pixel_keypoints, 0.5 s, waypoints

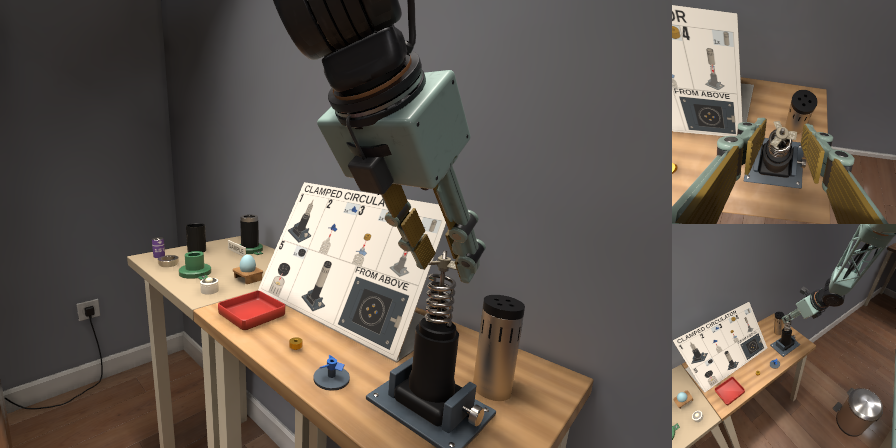R 143 42 507, 42 68 60, 69 19 -70, 54. Camera 395, 3 -97 -23

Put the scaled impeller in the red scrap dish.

R579447500599543465612548538
